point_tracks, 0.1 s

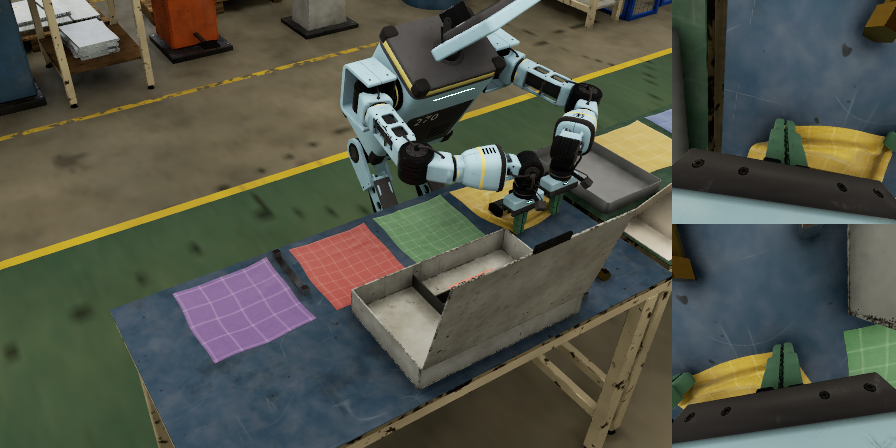R 532 12 2045, 2 81 59, -85 32 -41, 2. L 657 -44 2117, 3 81 59, -86 32 -39, 2. Base. Camera 1272, -1 -80 -61
0: (523.3, 192.7, 1.975)
1: (520.6, 225.9, 2.050)
2: (514.8, 228.3, 2.041)
10: (559.2, 174.6, 2.046)
11: (550.1, 209.5, 2.113)
12: (555.6, 207.1, 2.121)
base: (0.000, 0.000, 0.000)

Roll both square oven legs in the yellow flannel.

0: (521.6, 188.1, 1.972)
1: (519.9, 222.2, 2.044)
2: (514.7, 224.4, 2.036)
10: (559.2, 170.6, 2.042)
11: (551.4, 206.3, 2.105)
12: (556.3, 204.3, 2.113)
